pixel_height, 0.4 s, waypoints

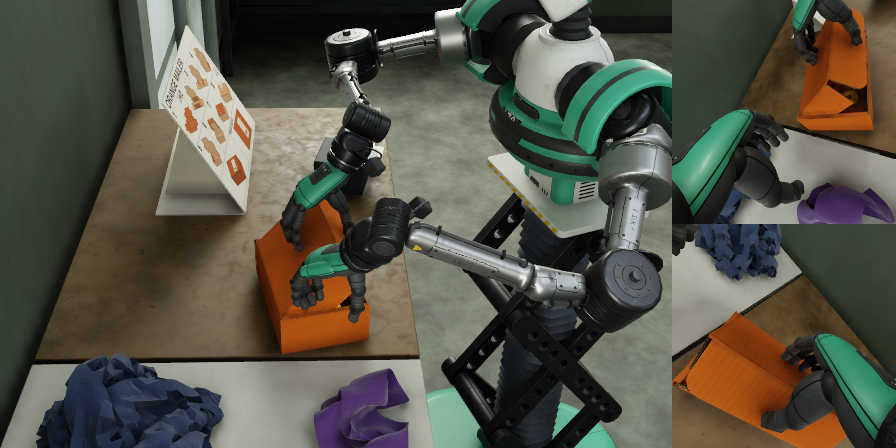R -19 859 1244, 12 99 3, -96 12 -25, 75, tips 15 3 125, 21 91 126, 4 93 125, -13 89 121, -28 91 109. L 3 827 1017, 0 100 0, 77 0 -64, 56, tips 15 -12 124, 21 -82 125, 4 -82 125, -13 -83 122, -27 -85 109. Base. Camera 1011, 0 56 83, 100 -1 0

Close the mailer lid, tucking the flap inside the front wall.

R322242138495500518480t501507500i500495500m500495500r500496500l500497501 L334304184500500500499t500500500i500500500m500501500r500500500l500501500 B500500500
